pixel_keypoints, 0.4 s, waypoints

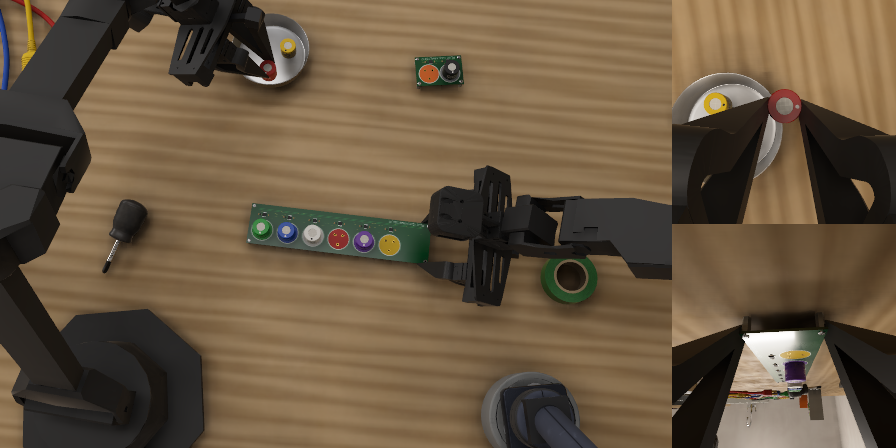R 109 23 850, -64 9 76, -13 97 -23, 49. L -89 -189 842, 47 36 80, -31 92 -24, 18. Camera 849, 0 -24 -97

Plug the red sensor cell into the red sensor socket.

R671514500592491499586563501 L409350456467436464472401462
